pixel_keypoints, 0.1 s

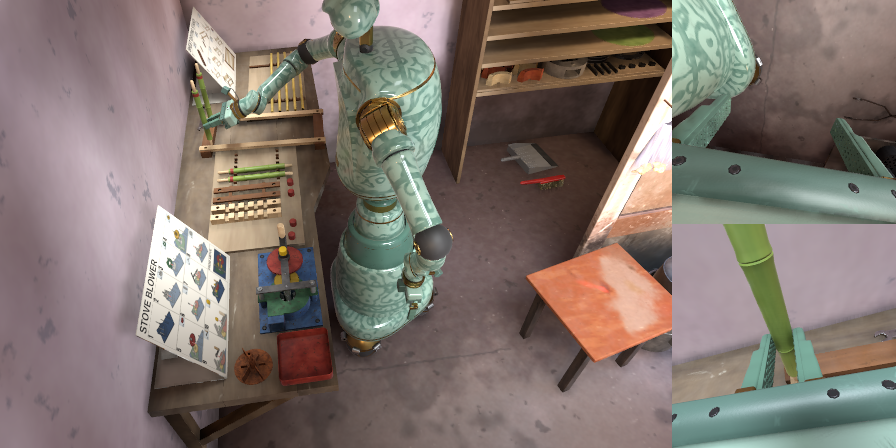R -486 -379 1851, -91 32 26, -6 -73 68, 21. L 240 257 1639, -2 66 76, 7 75 -65, 110. Base. Camera 2020, -4 -68 -73

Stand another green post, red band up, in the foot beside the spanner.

R400334504372354507372350499 L575583500 B500500500
